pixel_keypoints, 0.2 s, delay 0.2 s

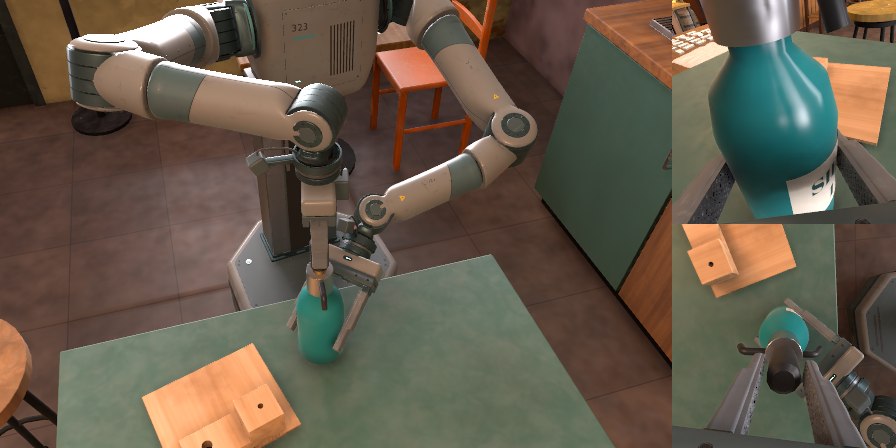R -27 42 965, 0 70 71, -4 -71 70, 41. L -38 205 1104, -43 87 -25, -88 -34 33, 87. Camera 998, 1 -70 -71

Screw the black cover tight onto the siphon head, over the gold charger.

R481456500482552506483521494 L506577500456646498502678501
